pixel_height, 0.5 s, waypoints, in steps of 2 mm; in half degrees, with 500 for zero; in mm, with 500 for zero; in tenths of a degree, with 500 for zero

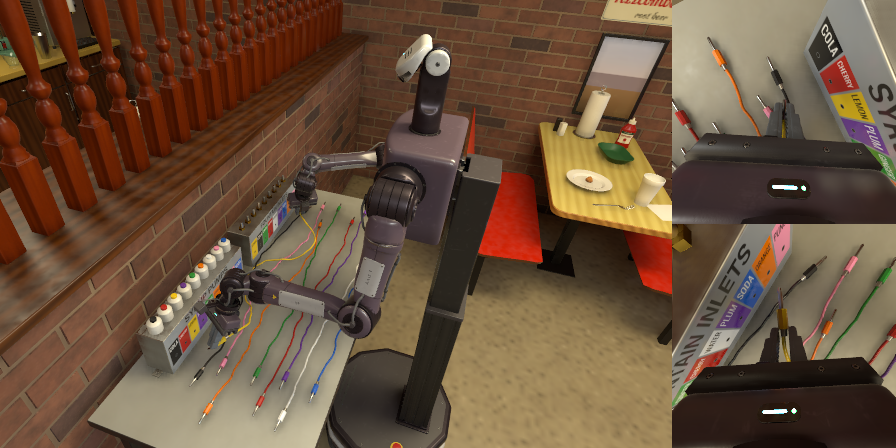R -103 997 1419, -14 91 40, 94 0 33, 13. L -308 1013 766, -33 90 -27, -64 0 77, 5. Base. Camera 1878, 3 60 80, 100 -5 0

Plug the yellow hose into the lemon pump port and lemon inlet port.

R290225442500462500487 L218333440500542500495 B500500500
